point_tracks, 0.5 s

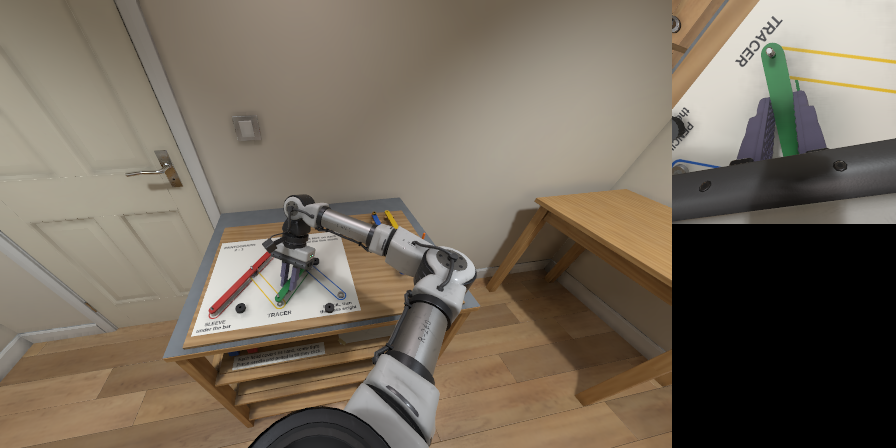R -135 169 635, -19 95 26, -90 -27 34, 19. Base. Camera 1374, 0 -79 -62
0: (293.4, 243.4, 0.604)
1: (293.3, 285.1, 0.628)
2: (281.9, 280.1, 0.642)
base: (0.000, 0.000, 0.000)

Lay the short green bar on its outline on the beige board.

0: (293.8, 246.8, 0.612)
1: (292.7, 287.2, 0.638)
2: (283.6, 283.2, 0.649)
